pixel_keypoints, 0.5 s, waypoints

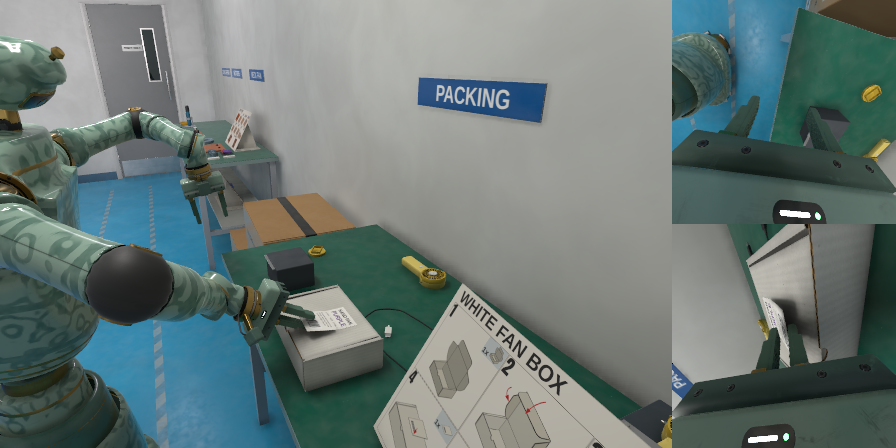R -63 202 874, 82 32 48, -44 89 15, 13. L -362 -24 1206, 15 90 41, 91 -28 30, 66. Base. Camera 605, -2 -93 -37

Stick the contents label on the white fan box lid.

R408592470462615476453635473 L365428500 B500500500
